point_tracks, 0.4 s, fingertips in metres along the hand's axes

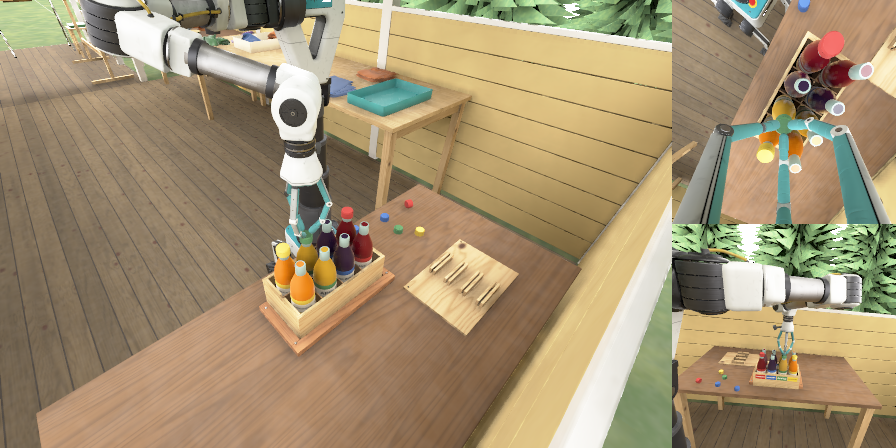R -71 13 728, -1 75 66, 67 49 -55, 14, tips 0 -14 200, 12 7 200, -12 6 200. Base. Camera 721, 2 -76 -66
0: (301.6, 186.1, 0.650)
1: (300.1, 225.0, 0.738)
2: (309.1, 232.4, 0.719)
3 thumb: (0.000, -0.014, 0.200)
4 index: (0.012, 0.007, 0.200)
5 middle: (-0.012, 0.006, 0.200)
base: (0.000, 0.000, 0.000)

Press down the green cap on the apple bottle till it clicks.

0: (301.6, 186.3, 0.650)
1: (296.6, 222.4, 0.745)
2: (312.7, 235.6, 0.712)
3 thumb: (0.000, -0.027, 0.200)
4 index: (0.024, 0.014, 0.200)
5 middle: (-0.024, 0.013, 0.200)
